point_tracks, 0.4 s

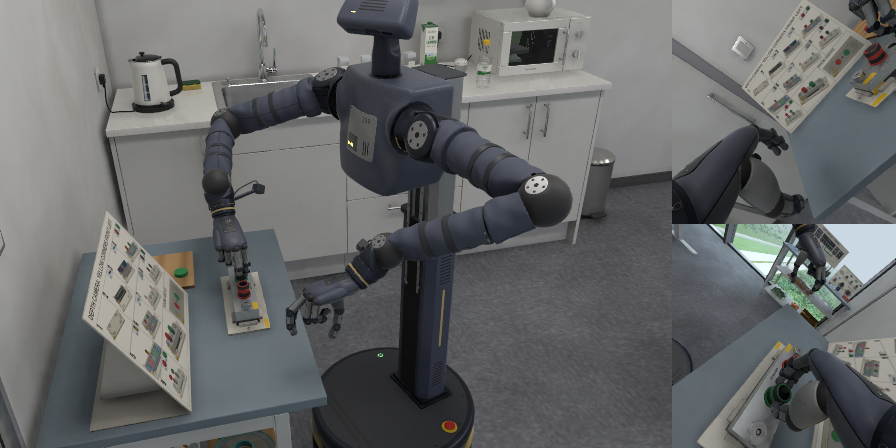R -241 112 1523, 2 88 47, 36 43 -82, 21, tips 14 29 124, 24 65 125, 5 65 125, -10 42 56, -22 42 51. L -46 215 1234, -23 95 23, 95 17 24, 66, tips 15 -6 125, 24 -87 125, 7 -87 125, -10 -40 66, -21 -39 59. Base. Camera 897, -2 -88 -48
0: (234.3, 225.7, 1.466)
1: (237.1, 263.8, 1.540)
2: (241.0, 271.8, 1.506)
3: (0.014, 0.029, 0.124)
4: (0.024, 0.065, 0.125)
5: (0.005, 0.065, 0.125)
6: (-0.010, 0.042, 0.056)
7: (-0.022, 0.042, 0.051)
10: (325.5, 274.2, 1.207)
11: (332.3, 331.7, 1.244)
12: (291.7, 326.2, 1.223)
13: (0.015, -0.006, 0.125)
14: (0.024, -0.087, 0.125)
15: (0.007, -0.087, 0.125)
16: (-0.010, -0.040, 0.066)
17: (-0.021, -0.039, 0.059)
base: (0.000, 0.000, 0.000)

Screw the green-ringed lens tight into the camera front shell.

0: (235.4, 226.0, 1.463)
1: (239.6, 265.3, 1.532)
2: (240.3, 270.9, 1.509)
3: (0.018, 0.049, 0.118)
4: (0.023, 0.056, 0.123)
5: (0.005, 0.057, 0.122)
6: (-0.010, 0.043, 0.055)
7: (-0.021, 0.041, 0.051)
10: (325.7, 274.6, 1.207)
11: (332.5, 332.1, 1.244)
12: (291.8, 326.5, 1.223)
14: (0.024, -0.086, 0.125)
